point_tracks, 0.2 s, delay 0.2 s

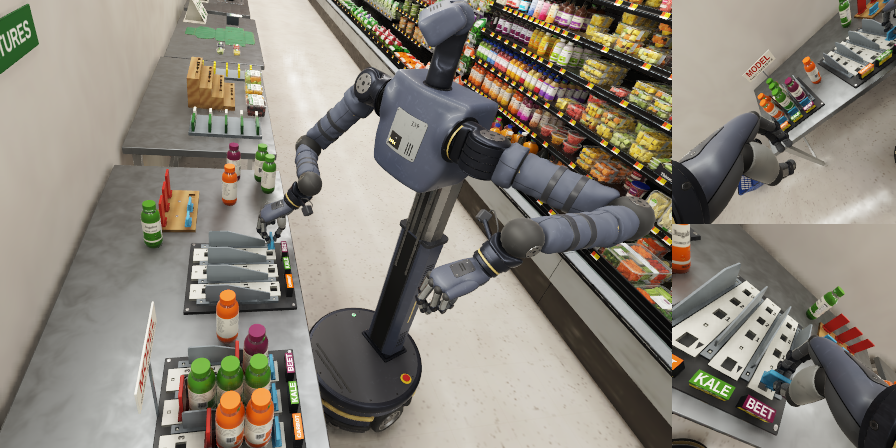R -206 44 1309, -16 79 59, -97 -1 -25, 3, tips 15 35 124, 23 53 125, 7 54 125, -10 42 56, -22 42 51. L 204 168 856, -15 79 59, 98 2 21, 18, tips 15 -30 124, 24 -64 125, 6 -63 125, -10 -41 66, -21 -39 59. Base. Camera 921, 16 -79 -59
0: (272.2, 205.9, 1.238)
1: (273.4, 237.0, 1.312)
2: (266.0, 237.0, 1.306)
3: (0.015, 0.035, 0.124)
4: (0.023, 0.053, 0.125)
5: (0.007, 0.054, 0.125)
6: (-0.010, 0.042, 0.056)
7: (-0.022, 0.042, 0.051)
10: (452.1, 261.6, 0.785)
11: (442.5, 304.4, 0.860)
12: (425.3, 304.8, 0.852)
13: (0.015, -0.030, 0.124)
14: (0.024, -0.064, 0.125)
15: (0.006, -0.063, 0.125)
16: (-0.010, -0.041, 0.066)
17: (-0.021, -0.039, 0.059)
base: (0.000, 0.000, 0.000)

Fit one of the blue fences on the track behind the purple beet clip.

0: (272.0, 210.9, 1.248)
1: (272.7, 241.6, 1.321)
2: (266.3, 241.6, 1.316)
3: (0.017, 0.050, 0.119)
4: (0.021, 0.045, 0.122)
5: (0.006, 0.047, 0.121)
6: (-0.010, 0.043, 0.056)
10: (451.8, 261.2, 0.785)
11: (442.2, 304.1, 0.860)
12: (425.0, 304.4, 0.852)
17: (-0.021, -0.040, 0.059)
